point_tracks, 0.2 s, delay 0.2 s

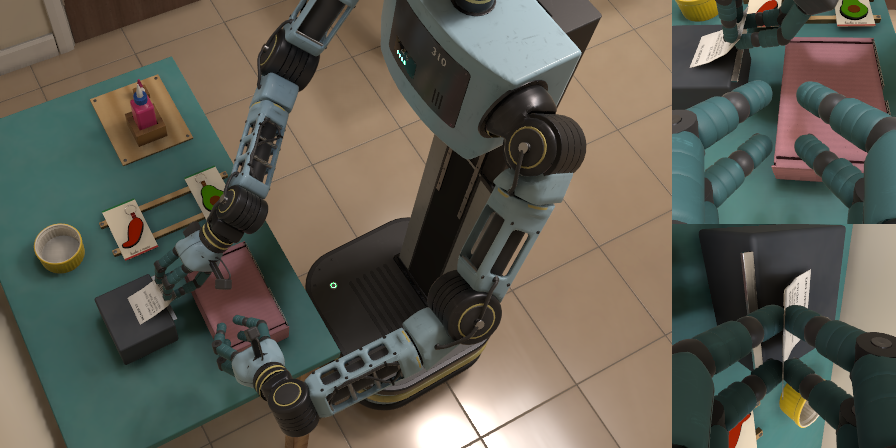R -306 113 1584, -66 62 42, -57 -6 -82, 0, tips 19 -6 130, 19 6 131, -19 5 131, -19 -7 130. L -177 188 1501, -51 -42 75, 85 -40 35, 13, tips 18 15 131, 19 -15 131, -19 -15 131, -19 15 131. Base. Camera 1574, 7 -48 -87
0: (206.2, 244.7, 1.534)
1: (170.4, 285.3, 1.592)
2: (162.4, 285.3, 1.576)
3: (0.019, -0.006, 0.130)
4: (0.019, 0.006, 0.131)
5: (-0.019, 0.005, 0.131)
6: (-0.019, -0.007, 0.130)
10: (263.6, 370.8, 1.411)
11: (240.8, 328.1, 1.506)
12: (223.8, 336.6, 1.495)
13: (0.018, 0.015, 0.131)
14: (0.019, -0.015, 0.131)
15: (-0.019, -0.015, 0.131)
16: (-0.019, 0.015, 0.131)
base: (0.000, 0.000, 0.000)

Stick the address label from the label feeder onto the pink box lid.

0: (216.0, 234.5, 1.502)
1: (178.2, 275.9, 1.559)
2: (170.1, 275.7, 1.543)
3: (0.019, 0.000, 0.127)
4: (0.019, -0.004, 0.126)
5: (-0.019, -0.008, 0.125)
6: (-0.019, 0.004, 0.125)
10: (263.4, 370.8, 1.411)
11: (240.7, 328.1, 1.507)
12: (223.5, 336.7, 1.495)
16: (-0.019, 0.015, 0.132)
